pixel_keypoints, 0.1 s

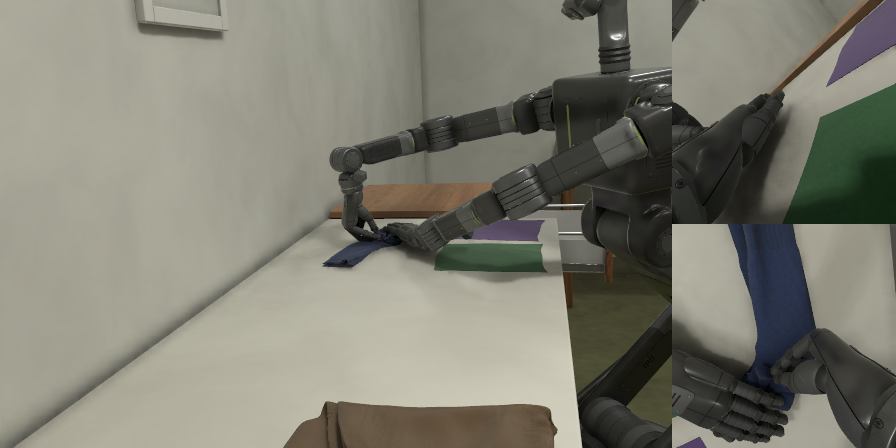R 109 30 1801, 73 59 33, -62 78 -3, 0, tips 15 42 125, 25 48 125, 7 52 126, -10 43 56, -22 42 51. L 199 88 1812, -18 72 67, 22 69 -69, 30, tips 55 -104 74, 26 -144 97, 4 -153 102, -18 -145 97, -40 -123 85. Base. Camera 1227, -7 -97 -21

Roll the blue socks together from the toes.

Rt501497498i499508500m500505499r500498508l501499505 Lt500500500i500500500m500500500r500500500l500500500 B500500500
